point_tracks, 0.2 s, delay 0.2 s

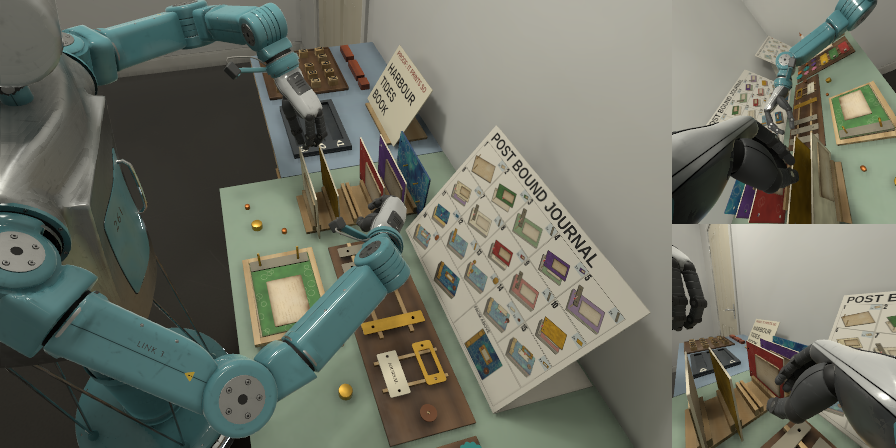R 65 -19 913, -37 -2 93, 71 -66 26, 20, tips 15 29 124, 21 64 125, 4 64 125. L -65 -168 922, 0 67 74, -75 -49 44, 6, tips 15 -36 125, 21 -57 125, 4 -57 125. Base. Camera 781, 1 -67 -74
0: (396.9, 213.5, 0.801)
1: (360.5, 220.1, 0.908)
2: (374.3, 207.0, 0.918)
3: (0.015, 0.029, 0.124)
4: (0.021, 0.064, 0.125)
5: (0.004, 0.064, 0.125)
10: (299.9, 87.0, 0.833)
11: (298.5, 137.2, 0.928)
12: (307.7, 142.5, 0.916)
13: (0.015, -0.036, 0.125)
14: (0.021, -0.057, 0.125)
15: (0.004, -0.057, 0.125)
base: (0.000, 0.000, 0.000)

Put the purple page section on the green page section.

0: (435.3, 221.0, 0.816)
1: (401.0, 201.1, 0.921)
2: (419.6, 196.6, 0.927)
3: (0.015, 0.029, 0.125)
10: (300.0, 86.8, 0.833)
11: (298.5, 137.0, 0.927)
12: (307.8, 142.3, 0.916)
15: (0.004, -0.058, 0.125)
